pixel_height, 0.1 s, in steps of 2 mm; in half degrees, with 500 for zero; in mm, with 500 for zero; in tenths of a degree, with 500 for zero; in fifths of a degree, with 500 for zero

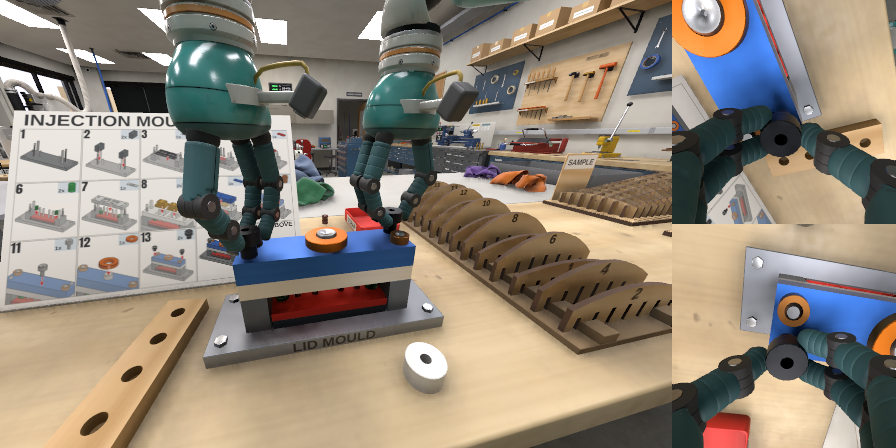R 73 90 273, -1 100 1, -91 -1 -41, 17, tips 0 -17 145, 12 17 147, -12 16 146. L -91 89 206, -1 100 1, -22 1 -98, 17, tips 0 18 145, 12 -16 146, -12 -17 146. Base. Head 7 22. Camera 1079, 0 37 93, 100 0 0

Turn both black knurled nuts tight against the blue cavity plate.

R392210495499556501486t500513494i500486495m500490496 L242230495499552500485t500486494i500511496m500511497 B500500500 E500500
